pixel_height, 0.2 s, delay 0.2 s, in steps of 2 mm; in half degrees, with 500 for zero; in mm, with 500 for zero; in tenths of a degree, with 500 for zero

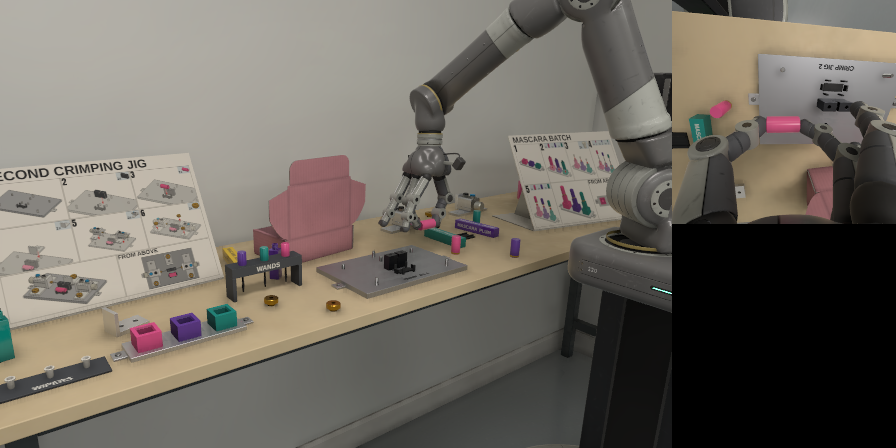R 217 325 1223, -2 99 -11, -82 -8 -57, 39, tips 0 -34 176, 30 95 176, 0 29 178, -30 107 171. Base. Camera 1283, 0 27 96, 100 0 0

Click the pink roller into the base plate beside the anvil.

R410233472495502497485t500510497i500500500m500485496r500502499 B500500500
